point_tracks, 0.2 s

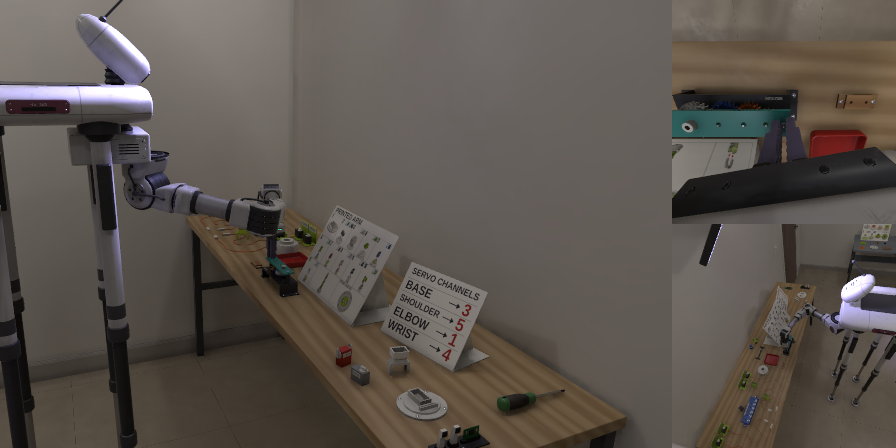R -232 108 2039, -3 96 26, -63 -22 75, 8. Base. Camera 741, 3 -96 -27
0: (270.3, 221.0, 2.007)
1: (272.6, 254.3, 2.028)
2: (268.3, 252.2, 2.049)
base: (0.000, 0.000, 0.000)

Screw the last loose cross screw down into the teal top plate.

0: (270.4, 220.7, 2.007)
1: (270.7, 253.9, 2.029)
2: (270.3, 252.1, 2.048)
